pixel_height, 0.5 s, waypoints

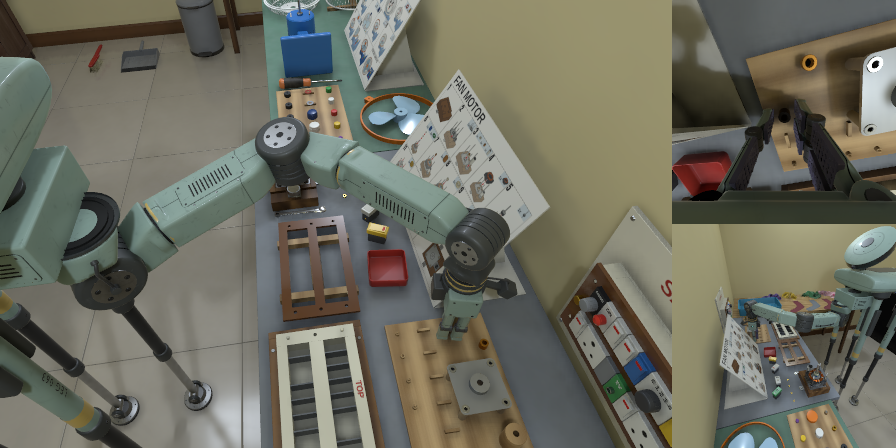R 183 736 394, 0 100 0, -11 0 -99, 26. Base. Camera 770, -3 75 66, 100 4 0

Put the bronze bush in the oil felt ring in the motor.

R454317058500540500500 B500500500
